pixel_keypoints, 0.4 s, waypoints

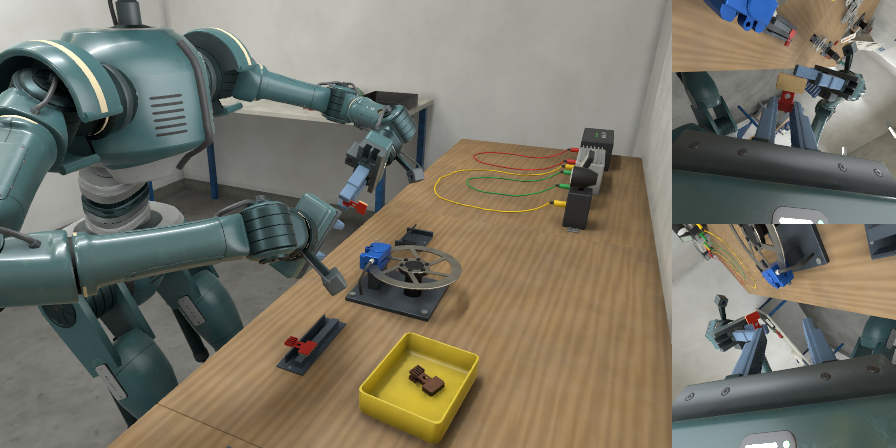R -15 23 798, 32 7 95, -52 85 11, 47. L 17 -44 897, -49 71 -50, 11 -52 -85, 17. Base. Camera 476, 0 -92 -39

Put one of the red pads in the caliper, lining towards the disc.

R457515486489543492465596455 L540388481515475536517479522 B500500500
